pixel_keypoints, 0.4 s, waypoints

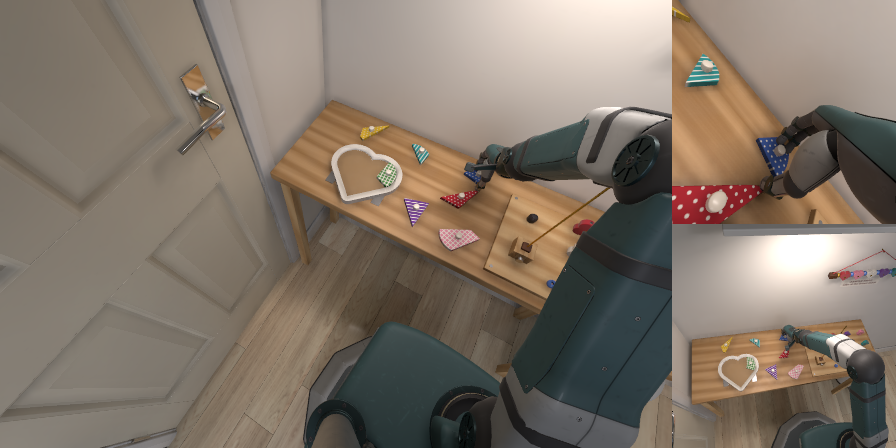R 383 -125 814, 0 45 89, 32 -85 42, 47, tips 15 15 125, 24 78 126, 6 74 126. Camera 689, 0 -46 -89

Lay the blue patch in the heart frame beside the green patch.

R664383500641440504644417496t500507500i500490500m500490500
